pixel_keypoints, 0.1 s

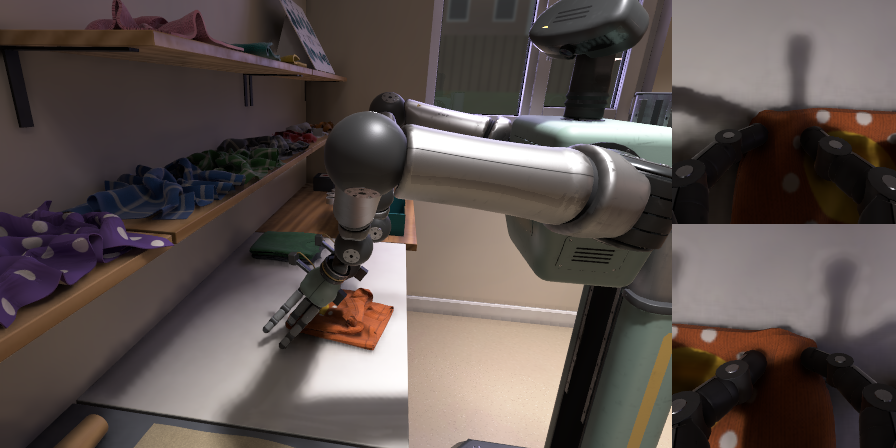R -41 175 999, -55 73 40, 26 -30 92, 23, tips 0 -21 145, 23 102 129, 0 19 147, -23 103 129. L -86 207 895, -52 70 49, 43 -29 86, 22, tips 0 21 145, 23 -100 131, 0 -19 147, -23 -102 129. Base. Camera 1268, 2 -95 -32

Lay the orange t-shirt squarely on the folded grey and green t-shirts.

R509555500481607508484600492t500505500i500500500m500494500r500500500 L488588503464634493459641511t500495500i500497498m500506499r500500501 B500500500
